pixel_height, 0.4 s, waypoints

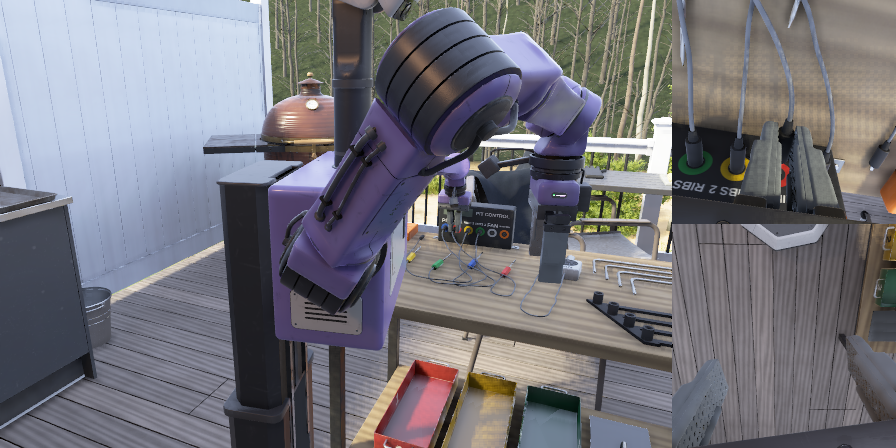R 298 264 675, 0 100 0, 24 0 97, 94. L 380 490 1551, 8 98 18, -91 0 43, 12. Base. Camera 563, 0 29 96, 100 1 0

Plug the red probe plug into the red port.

R544259299500500500500 L454228061501500500489 B500500500
